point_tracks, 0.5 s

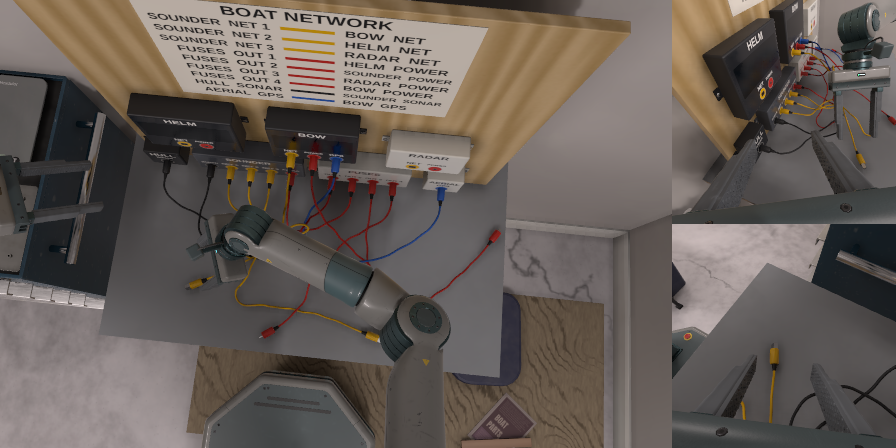R -286 93 1190, -51 32 80, -26 -94 21, 74. L -463 -71 1043, 76 -15 63, 35 91 -20, 74. Base. Camera 1271, 0 -21 -98
0: (221.1, 250.8, 1.094)
1: (206.2, 287.8, 1.180)
2: (197.0, 245.7, 1.200)
10: (16.9, 193.0, 0.966)
11: (95.1, 208.2, 1.033)
12: (81.9, 163.0, 1.052)
base: (0.000, 0.000, 0.000)

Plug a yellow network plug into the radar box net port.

0: (217.4, 256.2, 1.115)
1: (203.7, 296.3, 1.195)
2: (188.3, 255.2, 1.213)
10: (16.9, 193.0, 0.967)
11: (95.2, 208.2, 1.033)
12: (82.0, 163.0, 1.052)
